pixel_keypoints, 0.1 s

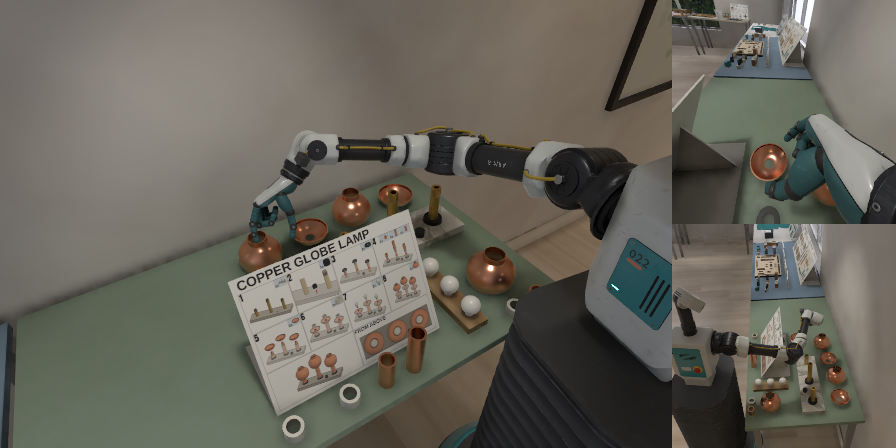R -145 27 1005, 10 98 16, -99 11 -6, 46, tips 15 5 125, 14 89 126, 6 44 74, -10 40 66, -21 40 59. Base. Camera 857, -5 -77 -64

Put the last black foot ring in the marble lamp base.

R444467538467535540437543536t500500500i500500500m500500500r500500500l500500500 B500500500
